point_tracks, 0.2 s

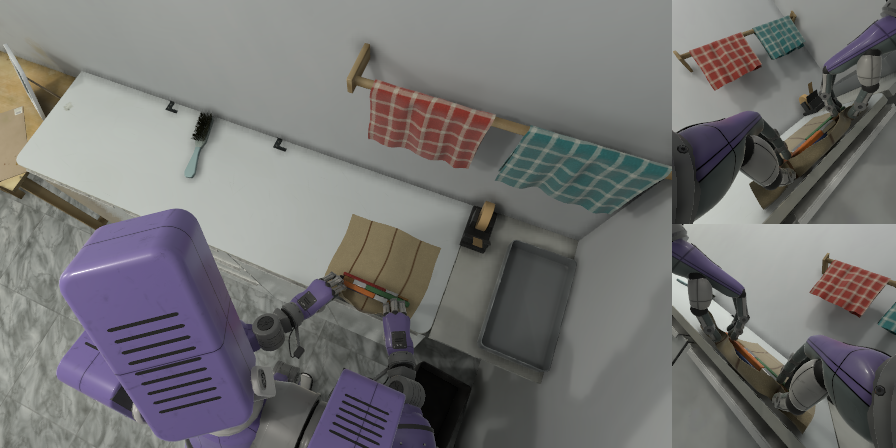R 140 231 1126, 4 -26 97, -8 -96 -25, 14, tips 15 32 124, 21 61 125, 4 60 125, -12 60 122. L 5 180 1157, 51 -8 86, -56 72 40, 13, tips 15 -33 124, 21 -61 125, 4 -60 126, -12 -61 122. Base. Camera 1965, -8 -36 -93
0: (392.3, 334.2, 1.010)
1: (388.7, 316.9, 1.130)
2: (388.1, 305.1, 1.122)
3: (0.015, 0.032, 0.124)
4: (0.021, 0.061, 0.125)
5: (0.004, 0.060, 0.125)
6: (-0.012, 0.060, 0.122)
10: (312.4, 300.3, 1.054)
11: (333.6, 293.9, 1.164)
12: (340.5, 285.7, 1.150)
13: (0.015, -0.033, 0.124)
14: (0.021, -0.061, 0.125)
15: (0.004, -0.060, 0.126)
16: (-0.012, -0.061, 0.122)
base: (0.000, 0.000, 0.000)

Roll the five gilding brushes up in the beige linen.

0: (392.2, 334.7, 1.012)
1: (388.6, 316.1, 1.132)
2: (388.1, 307.0, 1.125)
3: (0.015, 0.036, 0.124)
4: (0.021, 0.056, 0.125)
5: (0.004, 0.055, 0.125)
6: (-0.012, 0.055, 0.122)
10: (312.2, 300.8, 1.056)
11: (334.2, 293.3, 1.164)
12: (339.4, 287.2, 1.154)
13: (0.015, -0.037, 0.124)
14: (0.021, -0.056, 0.125)
15: (0.004, -0.054, 0.126)
16: (-0.012, -0.056, 0.122)
